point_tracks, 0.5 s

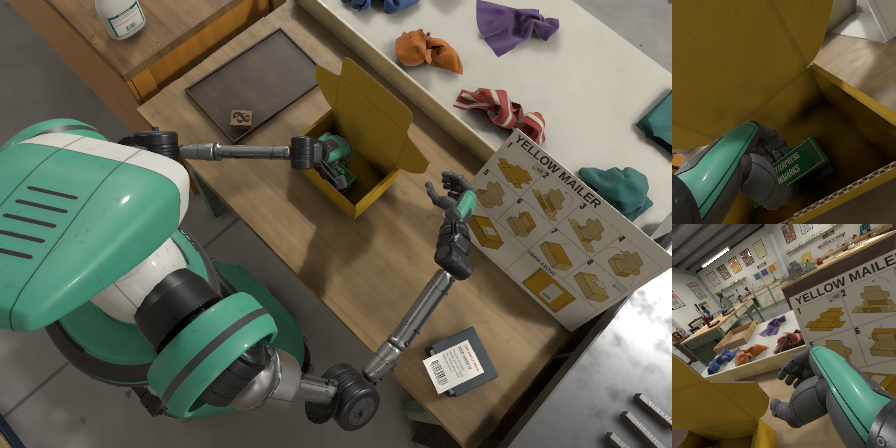R 231 -94 1109, -46 -57 68, 87 -44 21, 29, tips 15 25 124, 22 69 125, 4 69 125, -12 68 121, -28 70 109. L 0 -148 1279, -5 34 94, -70 66 -27, 41, tips 15 -14 124, 21 -70 126, 4 -70 125, -13 -70 122, -27 -67 109. Base. Camera 1183, 5 -34 -94
0: (471.9, 210.9, 1.027)
1: (428.6, 185.9, 1.104)
2: (446.5, 176.7, 1.114)
3: (0.015, 0.025, 0.124)
4: (0.022, 0.069, 0.125)
5: (0.004, 0.069, 0.125)
6: (-0.012, 0.068, 0.121)
7: (-0.028, 0.070, 0.109)
10: (337.7, 143.5, 1.166)
11: (326.9, 173.5, 1.271)
12: (343.3, 158.7, 1.288)
13: (0.015, -0.014, 0.124)
14: (0.021, -0.070, 0.126)
15: (0.004, -0.070, 0.125)
16: (-0.013, -0.070, 0.122)
17: (-0.027, -0.067, 0.109)
base: (0.000, 0.000, 0.000)

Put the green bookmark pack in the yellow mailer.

0: (471.9, 210.7, 1.028)
1: (428.6, 185.7, 1.104)
2: (446.4, 176.5, 1.115)
10: (337.3, 144.4, 1.170)
11: (324.8, 175.8, 1.273)
12: (344.2, 158.2, 1.293)
13: (0.015, -0.009, 0.124)
14: (0.021, -0.078, 0.126)
15: (0.004, -0.079, 0.125)
16: (-0.013, -0.078, 0.122)
17: (-0.027, -0.076, 0.109)
